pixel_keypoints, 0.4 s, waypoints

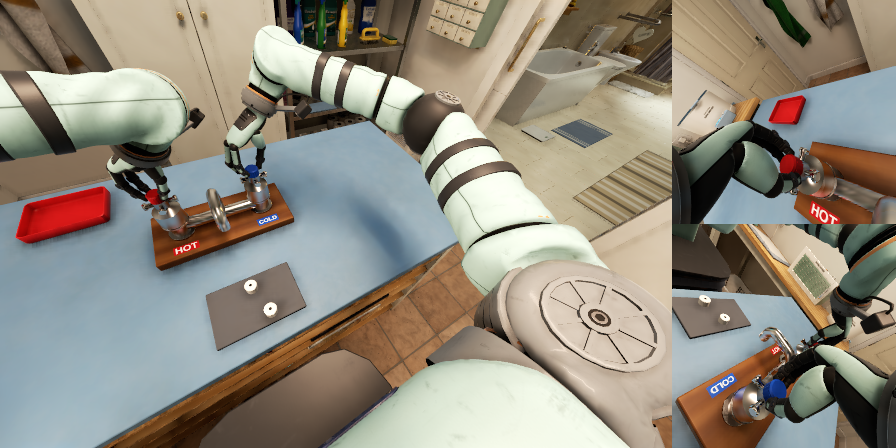R -180 -119 477, -8 61 79, -74 50 -45, 19, tips 12 23 104, 20 54 105, 6 54 106. L -335 -55 415, -8 61 79, 99 10 3, 19, tips 11 -25 104, 21 -55 105, 6 -56 105. Base. Camera 466, 8 -60 -79

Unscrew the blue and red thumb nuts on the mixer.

R400330498419410494412419503t503516495i498489497m499488495 L271363493326451501311453491t503482494i498508498m499510497 B500500500
